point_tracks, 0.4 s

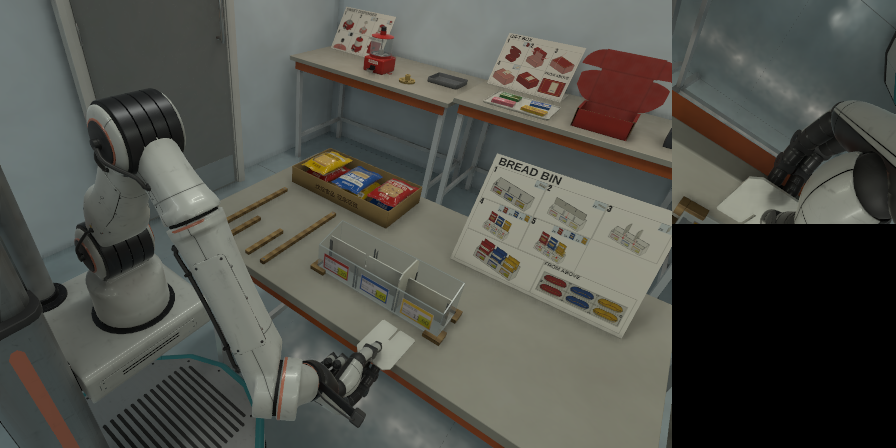R 74 274 861, 63 -35 70, -13 84 53, 24, tips 22 44 177, 33 89 178, 9 89 177, -14 57 94, -30 55 85. Base. Camera 723, 7 -81 -59
0: (334.4, 392.9, 0.777)
1: (373.1, 349.0, 0.849)
2: (369.4, 363.2, 0.873)
3: (0.022, 0.044, 0.177)
4: (0.033, 0.089, 0.178)
5: (0.009, 0.089, 0.177)
6: (-0.014, 0.057, 0.094)
7: (-0.030, 0.055, 0.085)
base: (0.000, 0.000, 0.000)

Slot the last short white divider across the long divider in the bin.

0: (334.7, 392.7, 0.777)
1: (373.0, 350.4, 0.852)
2: (370.0, 361.5, 0.870)
3: (0.022, 0.050, 0.177)
4: (0.033, 0.085, 0.178)
5: (0.009, 0.084, 0.178)
